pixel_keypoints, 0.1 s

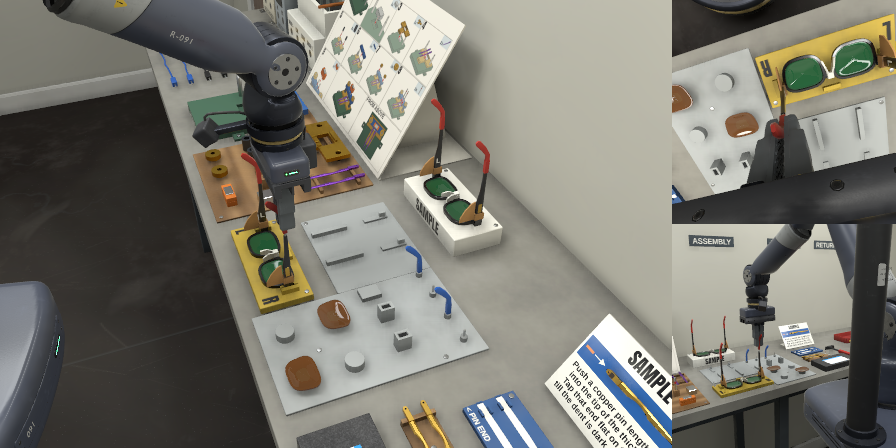R -68 -9 850, 3 78 62, -35 -58 74, 5. Base. Camera 657, -3 -78 -62

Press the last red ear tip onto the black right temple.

R441380505451502507447488503 B500500500
